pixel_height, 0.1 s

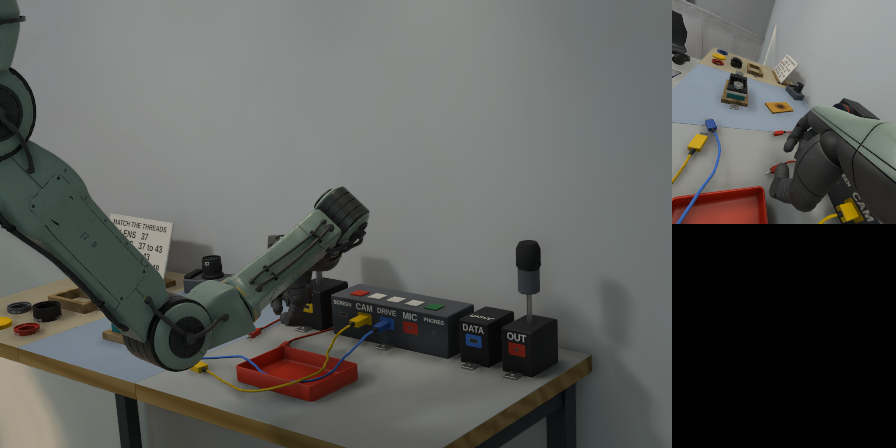R -126 588 1807, -23 97 5, -31 -13 94, 11, tips 22 35 129, 24 78 130, 8 53 90, -13 48 80. Base. Camera 649, -1 23 97, 100 6 0

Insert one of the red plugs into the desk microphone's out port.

R280320058499482499499t500500500i500500500m499500499r500500500 B500500500
